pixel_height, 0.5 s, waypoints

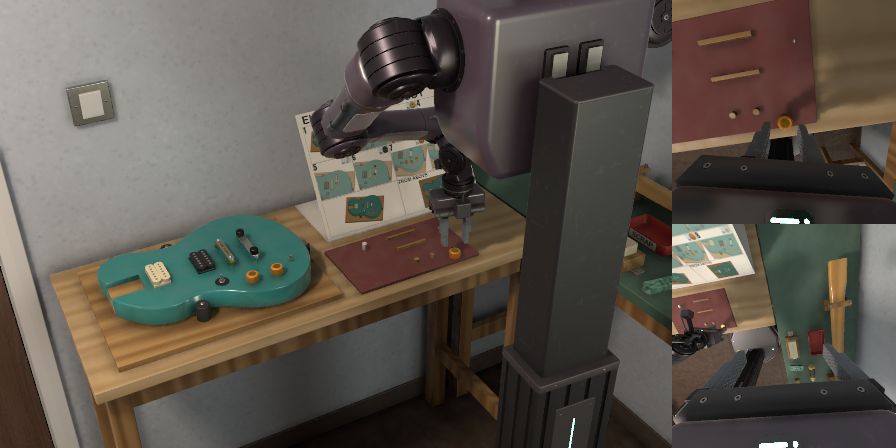R 489 637 1673, 0 100 0, 93 0 37, 110. L 227 989 1530, 0 100 0, 98 0 22, 38. Base. Camera 1045, -2 52 85, 100 3 0

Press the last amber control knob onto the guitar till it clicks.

R577057408500500500500 L454238054500500500500 B500500500
